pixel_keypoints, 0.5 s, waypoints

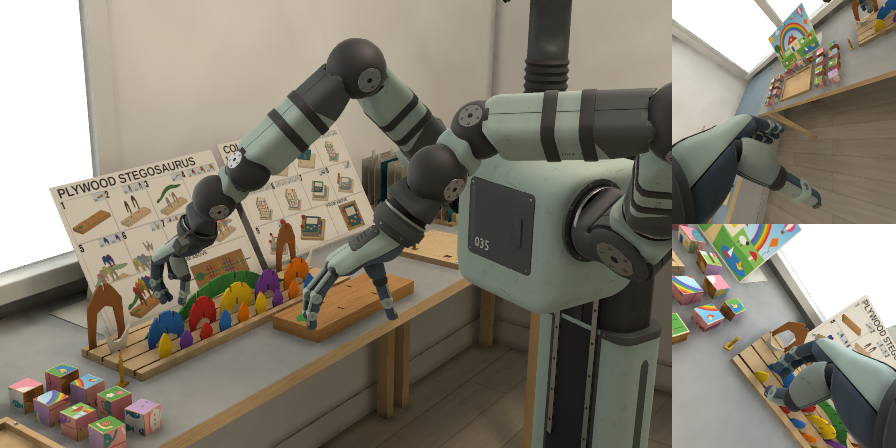R -268 121 1478, 4 96 27, -84 -11 53, 20, tips 12 23 104, 20 56 106, 5 56 105, -9 34 55. L 19 110 1096, 0 96 29, 99 -3 12, 81, tips 13 10 103, 18 -89 104, 3 -89 105, -11 -90 102. Base. Camera 694, 0 -96 -30

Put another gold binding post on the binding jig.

R279583489294690490276680493t500501500i500500500m500500500r500500500 L516492501555629500474634500 B500500500
